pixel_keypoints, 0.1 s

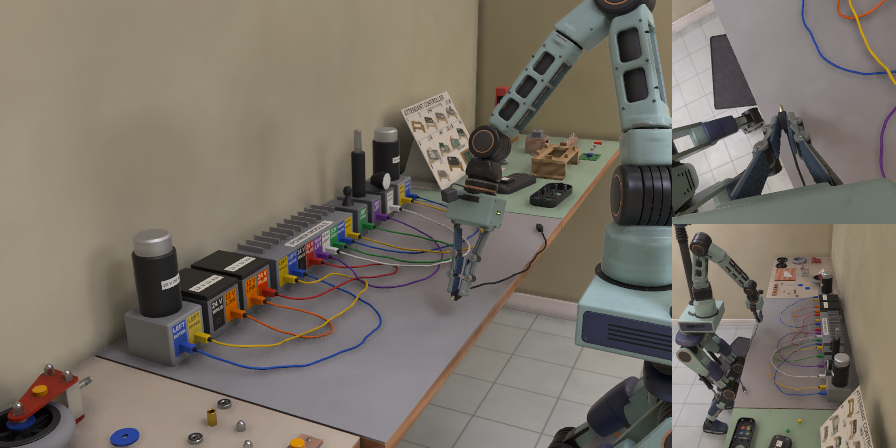R 243 119 1431, -20 98 4, -77 -19 61, 12. Base. Camera 661, -3 -94 -33

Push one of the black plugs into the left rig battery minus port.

R616500490603591495596586492 B500500500
